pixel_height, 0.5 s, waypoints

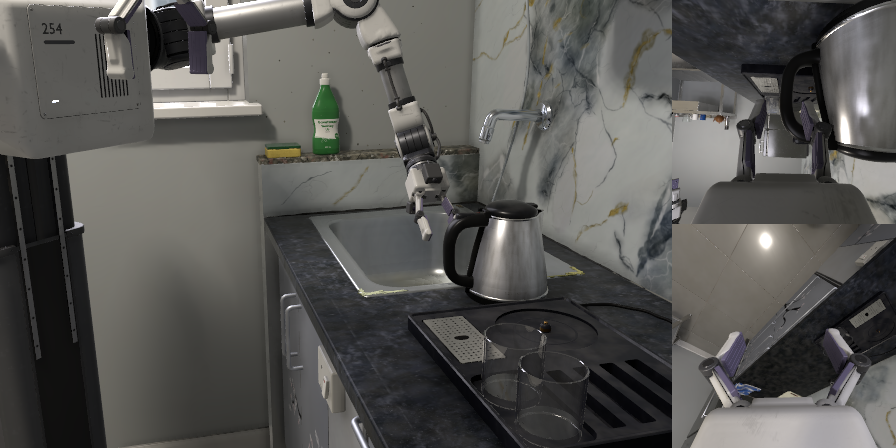R -173 31 664, 0 100 0, 52 0 85, 96. L 194 342 1163, 16 65 -75, 98 1 22, 45. Camera 470, 0 27 96, 100 1 0

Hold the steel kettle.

R163076438500500500500 L447252095499500498492
